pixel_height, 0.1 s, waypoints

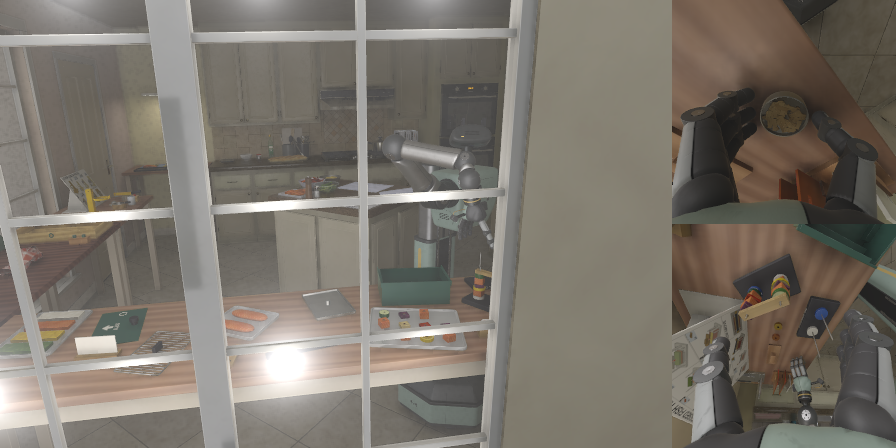R 508 529 1586, 21 97 9, -40 0 92, 126, tips 0 -75 145, 23 74 147, 0 74 147, -23 74 147. L 885 765 1815, 0 100 1, 66 -1 75, 66, tips 0 43 145, 23 -41 147, 0 -41 147, -23 -41 147. Base. Camera 784, -1 28 96, 100 3 0

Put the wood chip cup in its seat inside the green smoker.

R477238256500501499500 L545272018499500500490t500495500i500505500m500505500r500505500 B500501500
